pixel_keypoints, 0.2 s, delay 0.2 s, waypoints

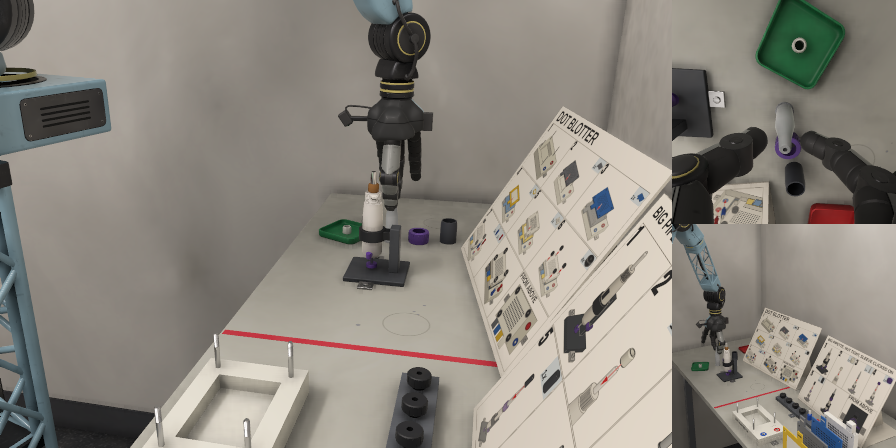R 106 -56 1145, 0 94 34, 22 -33 92, 31, tips 0 -28 175, 30 114 165, 0 26 178, -30 118 163. Base. Camera 1250, 0 -94 -34

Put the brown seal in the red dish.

R559310482554415480559403486t500500500i500509493m500500500r500505495 B500500500
